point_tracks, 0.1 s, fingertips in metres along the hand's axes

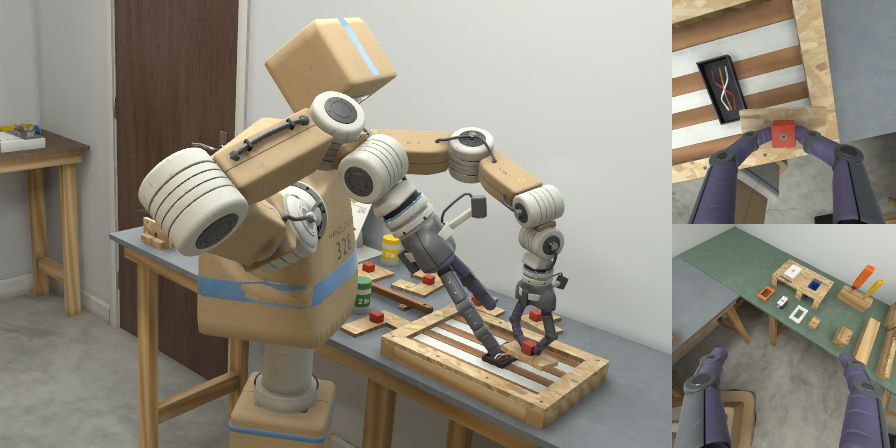R 188 119 958, 61 79 9, -16 24 -96, 126, tips 0 -74 146, 0 74 147. L 401 249 1599, 0 93 36, 59 28 -75, 19, tips 0 18 145, 0 -18 145. Base. Camera 1675, 7 -95 -31
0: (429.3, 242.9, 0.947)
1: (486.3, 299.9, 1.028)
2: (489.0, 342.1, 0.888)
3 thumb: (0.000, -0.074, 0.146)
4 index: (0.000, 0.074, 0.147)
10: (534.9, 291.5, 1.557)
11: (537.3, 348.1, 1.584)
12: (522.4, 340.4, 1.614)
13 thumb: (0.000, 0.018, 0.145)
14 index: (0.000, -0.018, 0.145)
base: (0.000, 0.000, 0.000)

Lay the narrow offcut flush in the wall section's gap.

0: (429.2, 243.0, 0.948)
1: (486.3, 300.0, 1.028)
2: (489.0, 342.1, 0.888)
10: (530.3, 302.5, 1.556)
11: (529.5, 357.0, 1.591)
12: (519.2, 352.5, 1.607)
13 thumb: (0.000, -0.005, 0.134)
14 index: (0.000, 0.015, 0.128)
